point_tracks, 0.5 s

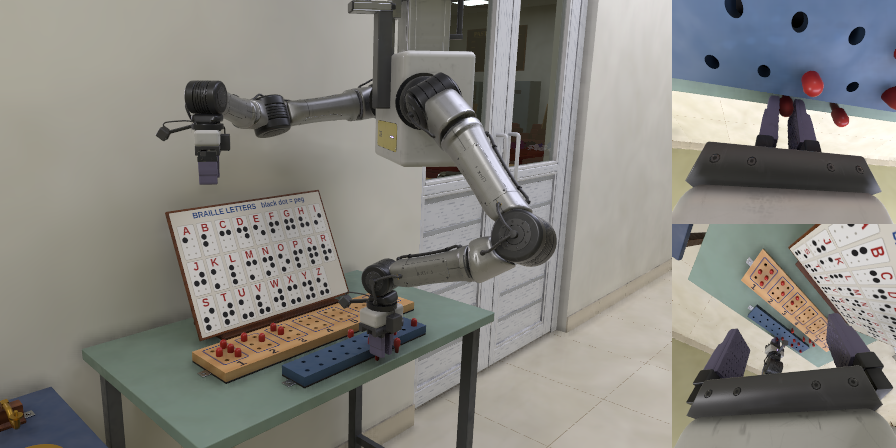R -285 -109 1301, -1 97 22, -15 -22 96, 94. L 103 287 1328, 0 97 22, 72 -15 67, 15. Base. Camera 581, 1 -98 -22
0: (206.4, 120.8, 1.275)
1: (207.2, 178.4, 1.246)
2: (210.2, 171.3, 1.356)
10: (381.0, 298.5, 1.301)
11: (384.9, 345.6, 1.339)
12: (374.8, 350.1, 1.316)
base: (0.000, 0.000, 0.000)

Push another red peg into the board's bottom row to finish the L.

0: (206.4, 120.8, 1.275)
1: (207.1, 178.4, 1.247)
2: (210.1, 171.3, 1.356)
10: (379.1, 283.0, 1.295)
11: (381.1, 331.6, 1.328)
12: (375.1, 334.1, 1.315)
